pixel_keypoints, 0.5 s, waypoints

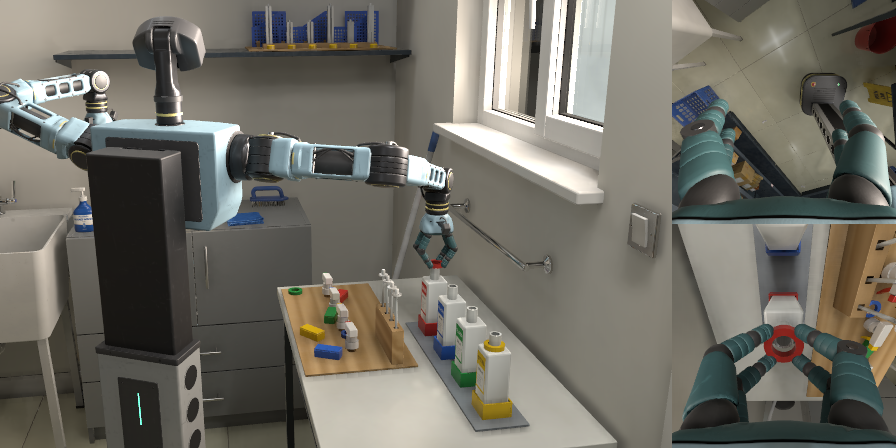R 262 99 1911, 0 96 28, -98 5 -17, 20, tips 19 -18 130, 19 18 130, -19 17 129, -19 -16 130. L -686 -194 2111, 0 96 28, 95 8 -30, 112, tips 19 66 131, 19 -66 131, -19 -66 131, -19 66 131. Base. Camera 840, 0 -96 -28

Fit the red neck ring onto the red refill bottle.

R599496502601560501592561502t499511496i504482493m504486495r504515494 L262339500286402500247398500
